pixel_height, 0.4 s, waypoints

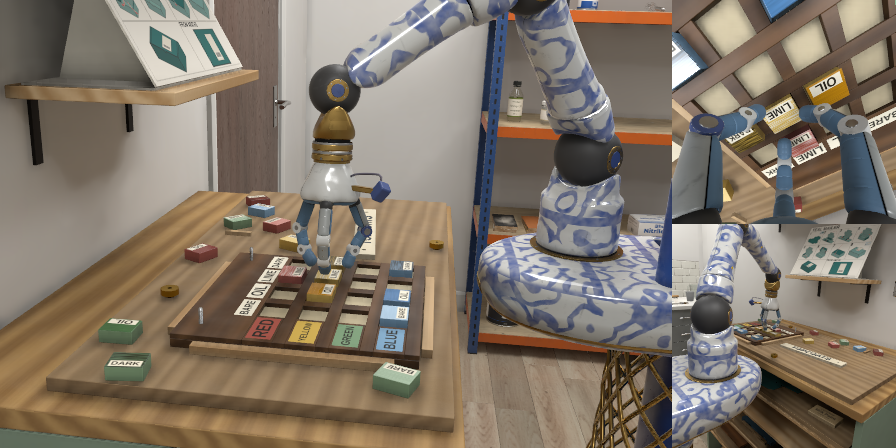R -3 349 990, -1 99 -10, -93 -5 -37, 44, tips 0 -31 146, 24 14 146, -26 16 147. Base. Camera 418, 1 28 96, 100 -3 0

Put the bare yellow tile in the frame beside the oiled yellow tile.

R312237076505445503510t500497500i506504500m496502500 B500500500
